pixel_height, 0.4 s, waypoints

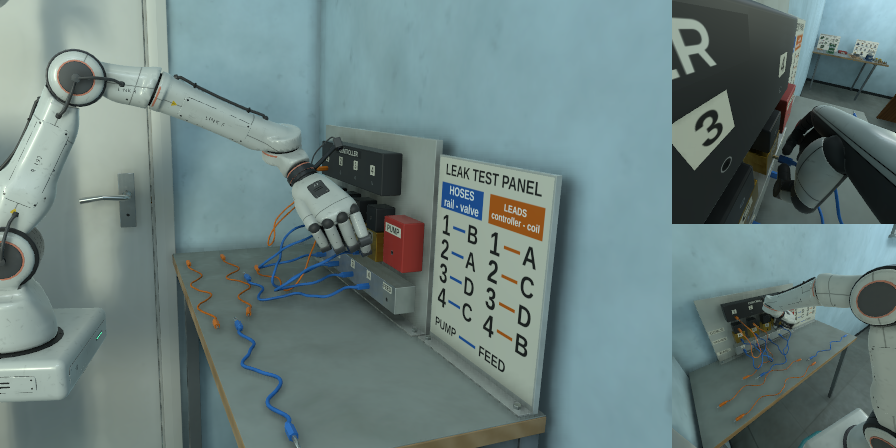R 58 315 1173, 43 89 15, 35 0 -94, 6, tips 21 47 154, 25 87 157, 9 63 93, -14 60 81, -32 59 74. Base. Camera 436, 0 21 98, 100 -2 0

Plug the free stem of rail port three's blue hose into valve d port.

R356254121499500503501t503499500i500500499m500499512r500496510l502497508
